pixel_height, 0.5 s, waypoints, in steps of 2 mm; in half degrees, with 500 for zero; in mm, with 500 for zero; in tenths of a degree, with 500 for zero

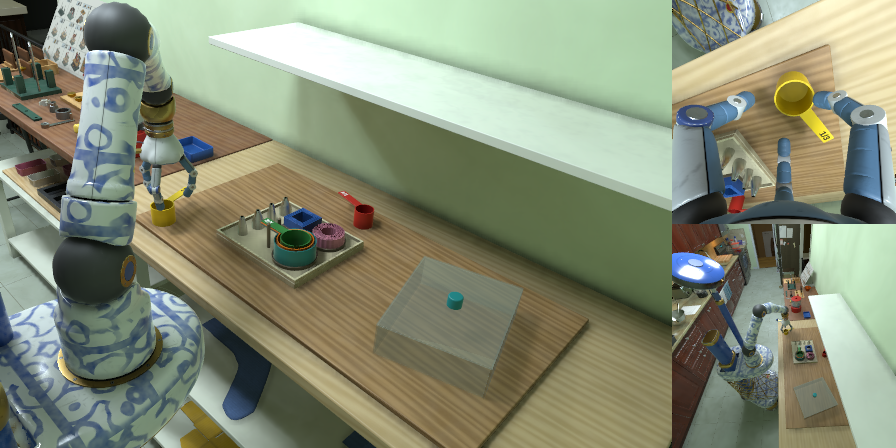R -345 637 1125, 0 100 -1, 5 1 100, 74, tips 0 -45 146, 39 22 146, -39 23 146. Base. Camera 1585, 3 52 85, 100 -6 0

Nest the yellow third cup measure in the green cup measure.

R160196469501500500501t500500500i500500500m500500500
